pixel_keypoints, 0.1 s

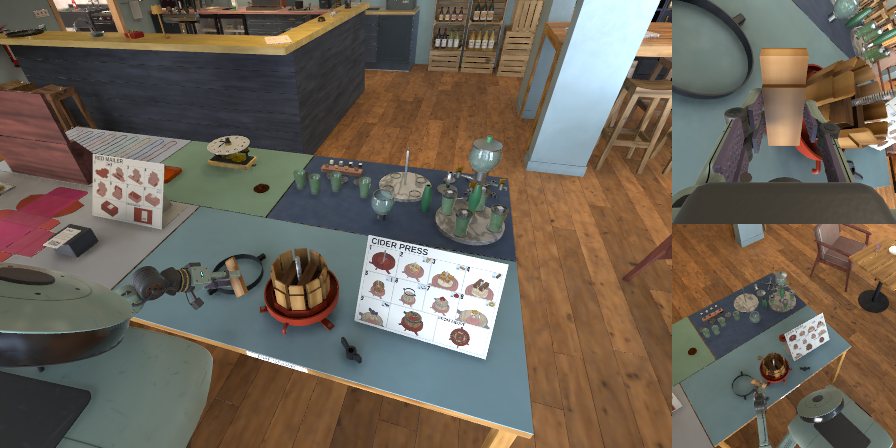R -333 166 1105, 61 5 79, 73 -41 -54, 41. Base. Camera 952, -4 -79 -62

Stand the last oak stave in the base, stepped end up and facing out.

R360581499393578494401573494 B500500500
